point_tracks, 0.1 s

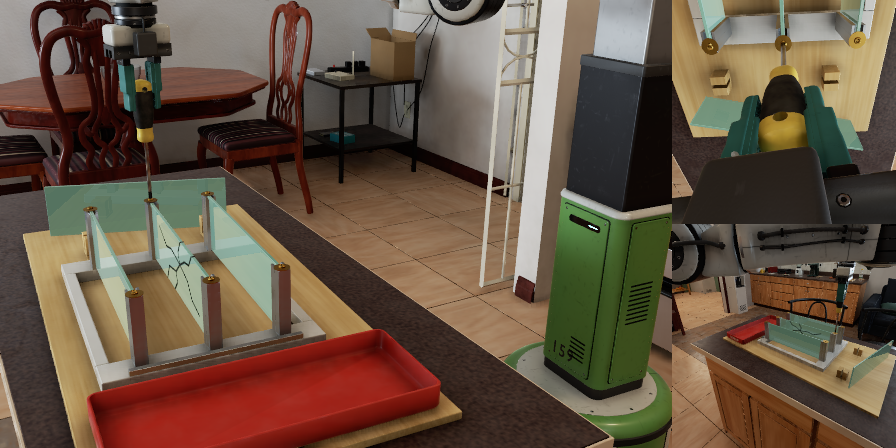R -316 -200 1231, 0 94 35, -83 19 -52, 31. Base. Camera 551, 1 -94 -35
0: (135.0, 24.9, 1.190)
1: (156.3, 99.0, 1.244)
2: (126.2, 102.3, 1.218)
base: (0.000, 0.000, 0.000)

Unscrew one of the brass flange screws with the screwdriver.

0: (134.6, 26.6, 1.190)
1: (150.3, 99.8, 1.250)
2: (133.3, 104.5, 1.215)
